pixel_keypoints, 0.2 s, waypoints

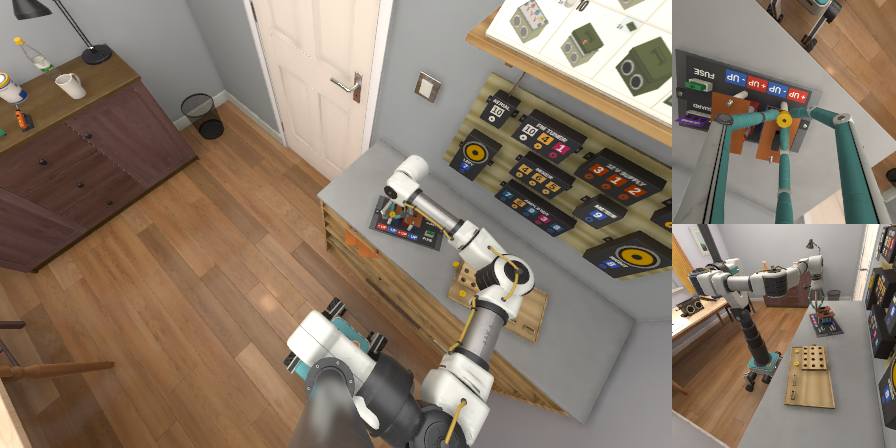R 225 -37 1055, 0 40 91, -83 -51 22, 18, tips 0 -14 200, 14 7 199, -13 9 199. Base. Camera 1045, 0 -40 -92

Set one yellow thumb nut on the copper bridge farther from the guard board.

R562464501555489501554481501t500510496i487492495m512491495 B500500500
